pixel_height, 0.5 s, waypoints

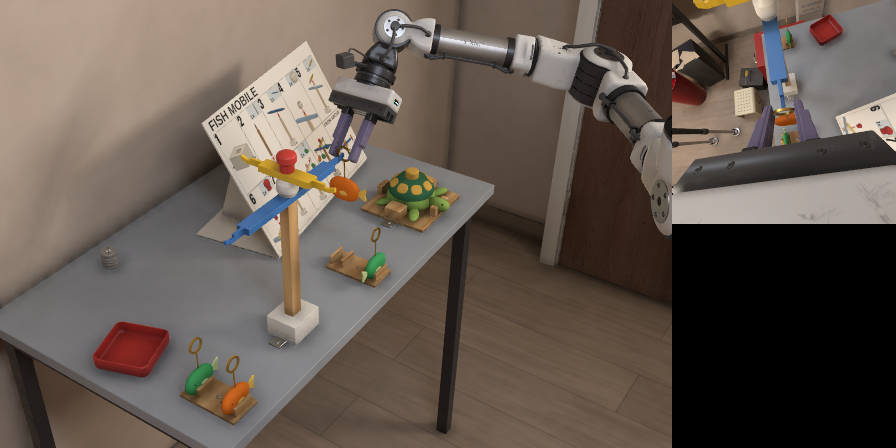R 12 760 1321, -37 73 -57, -84 0 55, 28. Base. Camera 1040, 0 57 82, 100 0 0

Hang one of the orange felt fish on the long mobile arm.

R337160270499500501496
